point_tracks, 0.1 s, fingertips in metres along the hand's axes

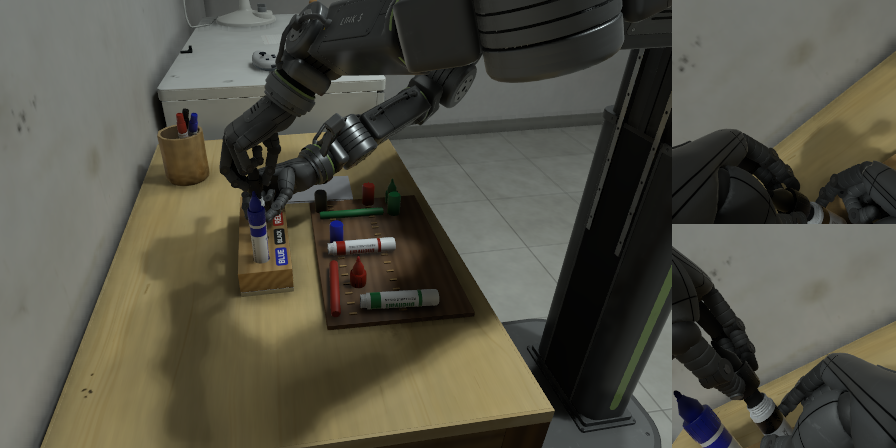R -109 -14 706, -21 78 -60, -97 -11 20, 7, tips 13 25 105, 13 53 105, 6 37 53, -8 35 47, -18 35 43. L -111 -61 672, 0 84 55, 97 -14 20, 15, tips 12 -25 104, 20 -52 105, 5 -53 105, -8 -34 48, -18 -33 44. Base. Camera 1195, -1 -84 -54
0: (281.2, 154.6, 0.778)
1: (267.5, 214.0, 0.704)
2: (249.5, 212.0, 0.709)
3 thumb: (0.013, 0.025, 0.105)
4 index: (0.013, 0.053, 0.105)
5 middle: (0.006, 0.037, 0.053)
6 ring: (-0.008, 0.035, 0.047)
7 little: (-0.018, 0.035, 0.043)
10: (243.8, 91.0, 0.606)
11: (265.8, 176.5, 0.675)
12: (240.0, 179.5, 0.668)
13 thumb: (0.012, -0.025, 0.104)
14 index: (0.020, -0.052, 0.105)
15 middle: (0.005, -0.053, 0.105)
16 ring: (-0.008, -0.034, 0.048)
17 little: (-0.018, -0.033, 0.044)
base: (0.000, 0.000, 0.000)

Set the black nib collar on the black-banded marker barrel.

0: (281.1, 154.5, 0.778)
1: (265.0, 213.7, 0.705)
2: (251.7, 212.3, 0.708)
3 thumb: (0.014, 0.038, 0.101)
4 index: (0.015, 0.042, 0.101)
7 little: (-0.018, 0.034, 0.044)
10: (245.1, 100.0, 0.611)
11: (261.1, 184.1, 0.680)
12: (246.2, 185.8, 0.676)
13 thumb: (0.014, -0.036, 0.101)
14 index: (0.019, -0.046, 0.103)
15 middle: (0.005, -0.047, 0.103)
17 little: (-0.018, -0.034, 0.044)
